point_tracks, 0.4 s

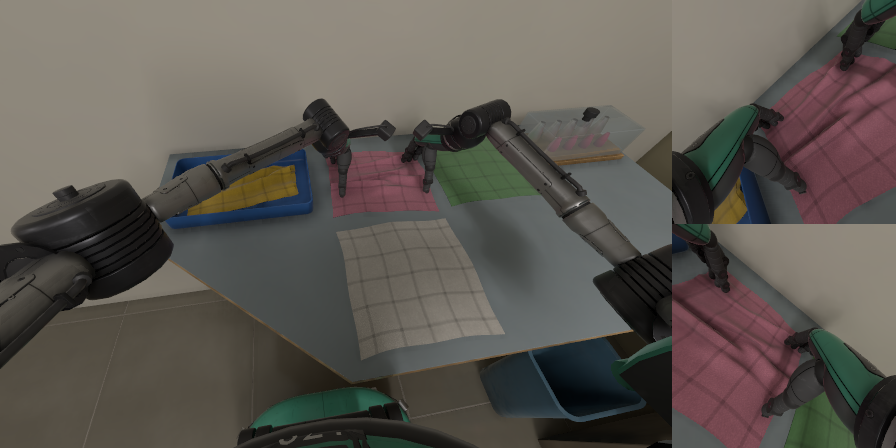R 199 -129 672, -8 65 75, -24 -74 62, 96, tips 15 -12 123, 21 106 124, 4 108 125, -13 107 122, -28 104 103. L 17 -118 660, 7 64 76, -5 76 -64, 96, tips 15 12 123, 21 -106 124, 4 -106 126, -12 -107 121, -29 -105 102. Base. Head -9 46. Camera 471, 2 -61 -80
0: (431.9, 126.9, 0.582)
1: (425.4, 186.7, 0.636)
2: (405.4, 157.5, 0.708)
3: (0.015, -0.012, 0.123)
4: (0.021, 0.106, 0.124)
5: (0.004, 0.108, 0.125)
6: (-0.013, 0.107, 0.122)
7: (-0.028, 0.104, 0.103)
10: (339.2, 130.0, 0.568)
11: (341.2, 190.9, 0.622)
12: (342.7, 159.9, 0.697)
13: (0.015, 0.012, 0.123)
14: (0.021, -0.106, 0.124)
15: (0.004, -0.106, 0.126)
16: (-0.012, -0.107, 0.121)
17: (-0.029, -0.105, 0.102)
base: (0.000, 0.000, 0.000)
head: (-0.150, 0.801)

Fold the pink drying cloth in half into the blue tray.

0: (430.0, 124.3, 0.592)
1: (423.9, 183.6, 0.645)
2: (404.3, 155.2, 0.718)
3: (0.015, -0.011, 0.123)
4: (0.021, 0.105, 0.124)
5: (0.004, 0.111, 0.124)
7: (-0.028, 0.105, 0.102)
10: (337.9, 127.0, 0.580)
11: (340.1, 187.1, 0.634)
12: (341.5, 157.3, 0.709)
15: (0.003, -0.110, 0.125)
head: (-0.153, 0.801)
